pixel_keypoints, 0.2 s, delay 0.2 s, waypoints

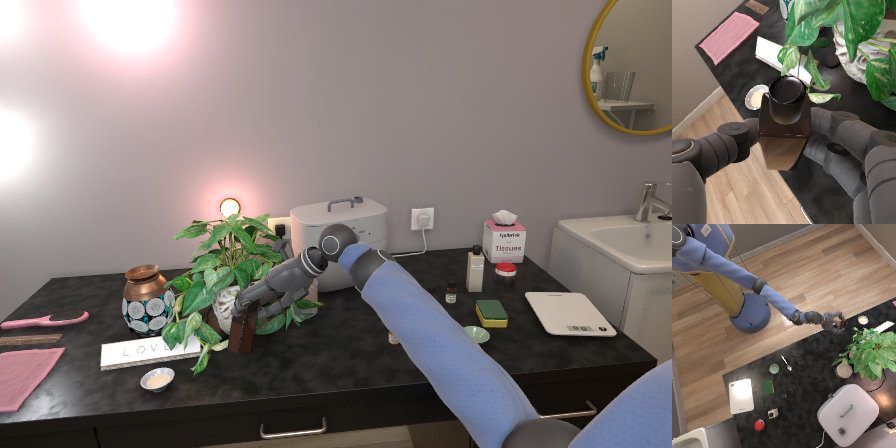R -190 187 958, -74 57 37, 53 14 84, 35, tips 0 -30 176, 15 28 178, -15 28 178. Camera 670, -4 -94 -33

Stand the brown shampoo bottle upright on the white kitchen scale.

R496565527452608533463606521t500520494i500484495m500484495
